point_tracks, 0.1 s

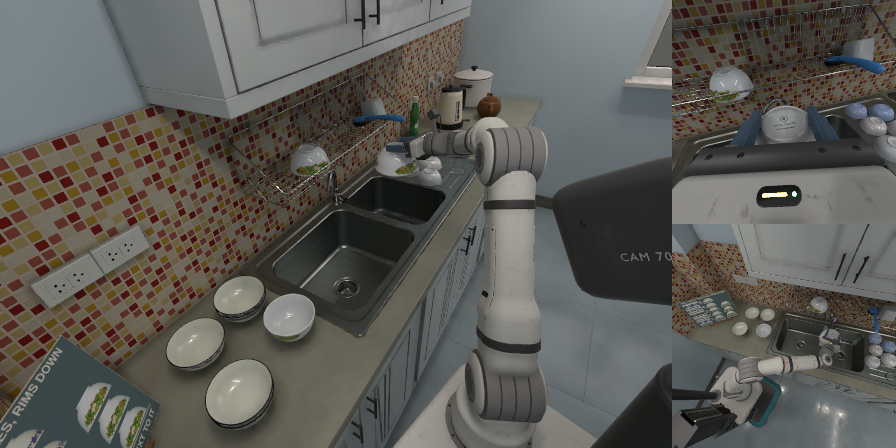R 199 -258 1098, -64 -18 75, 73 -45 52, 66. Base. Camera 1630, -8 -80 -59
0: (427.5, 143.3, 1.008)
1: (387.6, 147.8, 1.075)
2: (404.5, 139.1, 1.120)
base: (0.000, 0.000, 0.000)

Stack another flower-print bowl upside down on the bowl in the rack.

0: (409.6, 131.8, 0.990)
1: (370.7, 137.3, 1.056)
2: (385.0, 129.8, 1.097)
